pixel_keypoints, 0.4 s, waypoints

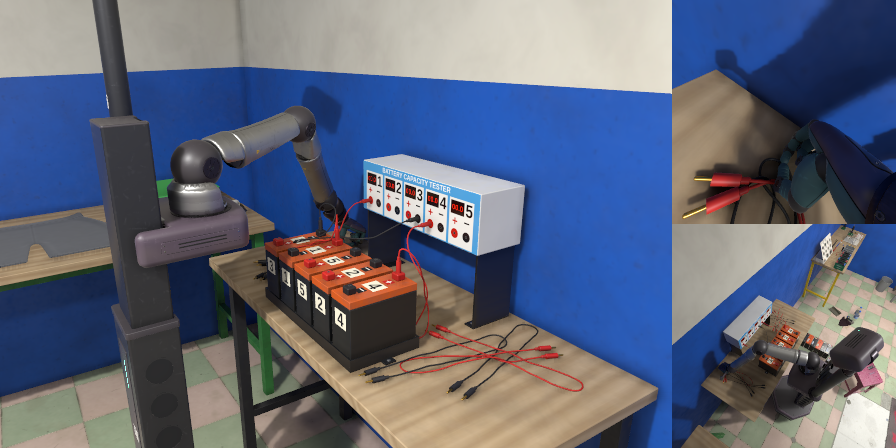R 54 86 1916, -1 93 37, 85 -18 49, 0, tips 17 35 106, 20 48 107, 7 45 63, -10 42 56, -22 42 51. Base. Camera 1502, -2 -95 -32

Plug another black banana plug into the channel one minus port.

R515472494512522494517520494t502510495i502490493m500500501r500500500l500500500 B500500500
